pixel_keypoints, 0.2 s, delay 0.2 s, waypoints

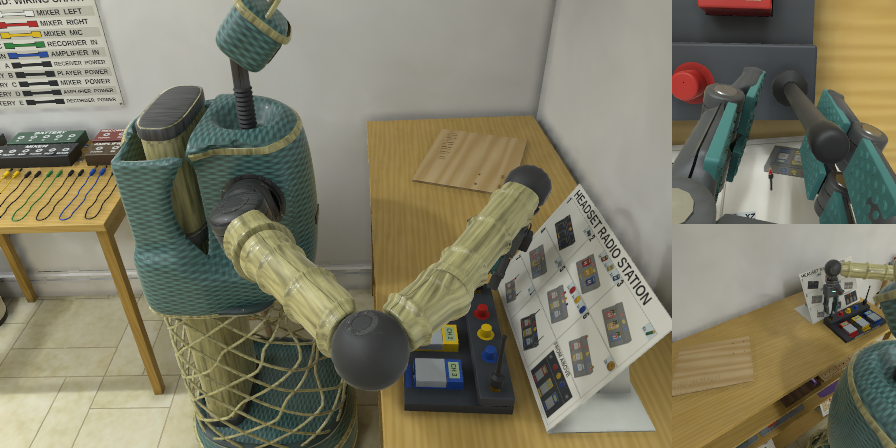R 334 106 1221, -15 77 62, 34 -55 76, 38. Base. Camera 901, -5 -82 -57

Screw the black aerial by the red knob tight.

R662499533657579518639559515 B500500500
